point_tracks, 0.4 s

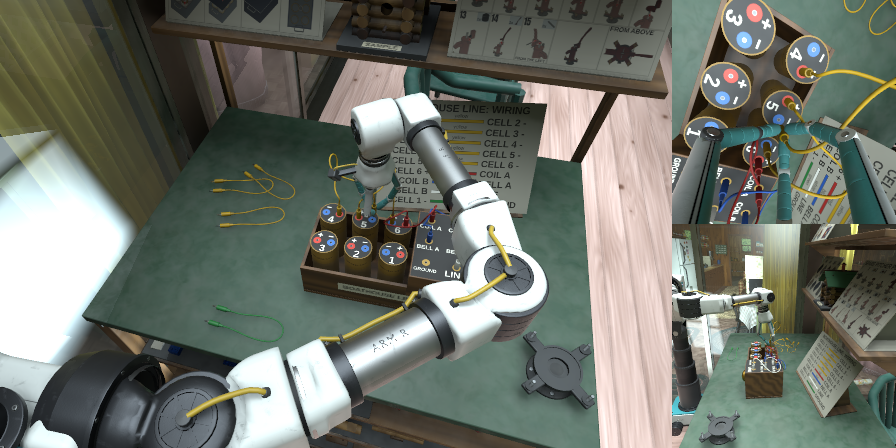R 87 -39 1033, 7 45 89, 29 -86 42, 7, tips 0 -11 198, 8 3 199, -9 5 199. Base. Camera 992, -3 -62 -78
0: (373.2, 178.1, 0.926)
1: (371.2, 211.3, 1.028)
2: (374.2, 201.3, 1.039)
3: (0.000, -0.011, 0.198)
4: (0.008, 0.003, 0.199)
5: (-0.009, 0.005, 0.199)
base: (0.000, 0.000, 0.000)

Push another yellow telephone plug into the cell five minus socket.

0: (371.7, 183.5, 0.936)
1: (370.3, 213.6, 1.040)
2: (372.5, 206.2, 1.048)
3: (0.000, -0.004, 0.196)
4: (-0.004, -0.002, 0.194)
5: (0.003, -0.001, 0.194)
